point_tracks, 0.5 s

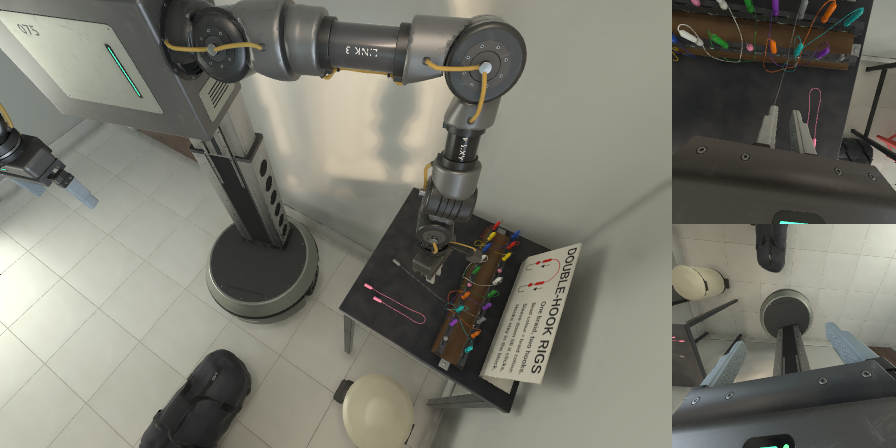R -519 -55 622, 3 49 87, -97 -21 15, 110. L 245 127 824, 21 62 76, -64 67 -37, 18. Base. Camera 1689, -3 -49 -87
0: (4.7, 150.7, 0.518)
1: (91.2, 200.7, 0.613)
2: (33.2, 187.5, 0.632)
10: (433.6, 246.4, 0.734)
11: (428.4, 279.0, 0.817)
12: (436.6, 267.9, 0.831)
base: (0.000, 0.000, 0.000)

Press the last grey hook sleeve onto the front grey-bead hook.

0: (4.9, 150.9, 0.518)
1: (91.3, 200.9, 0.613)
2: (33.4, 187.7, 0.632)
10: (423.3, 237.7, 0.762)
11: (403.4, 258.5, 0.865)
12: (412.3, 249.0, 0.878)
